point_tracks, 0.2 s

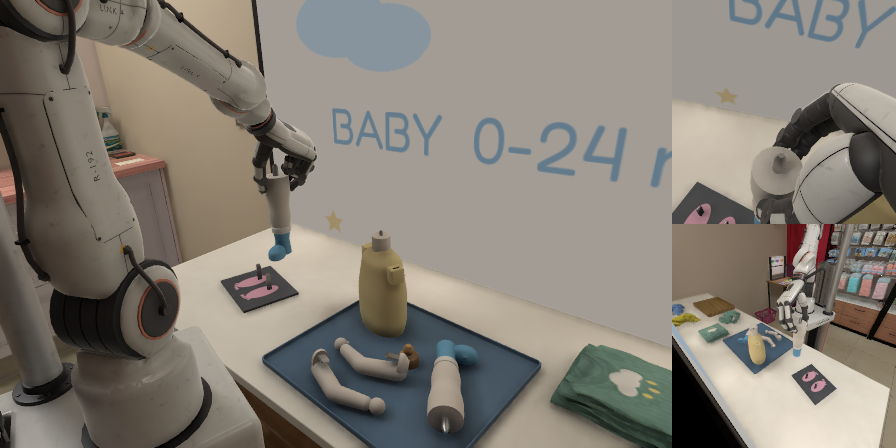R -134 -98 1046, -20 75 63, 80 -24 54, 48, tips 22 27 177, 34 97 178, 9 96 178, -14 60 79, -31 60 72. Base. Camera 618, -6 -93 -37
0: (284.8, 137.5, 0.970)
1: (265.3, 184.4, 1.027)
2: (290.6, 178.9, 1.064)
3: (0.022, 0.027, 0.177)
4: (0.034, 0.097, 0.178)
5: (0.009, 0.096, 0.178)
6: (-0.014, 0.060, 0.079)
7: (-0.031, 0.060, 0.072)
base: (0.000, 0.000, 0.000)

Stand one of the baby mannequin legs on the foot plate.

0: (279.8, 135.6, 0.982)
1: (264.5, 181.0, 1.046)
2: (284.8, 177.2, 1.073)
3: (0.024, 0.060, 0.169)
4: (0.032, 0.080, 0.174)
5: (0.008, 0.079, 0.172)
6: (-0.014, 0.061, 0.079)
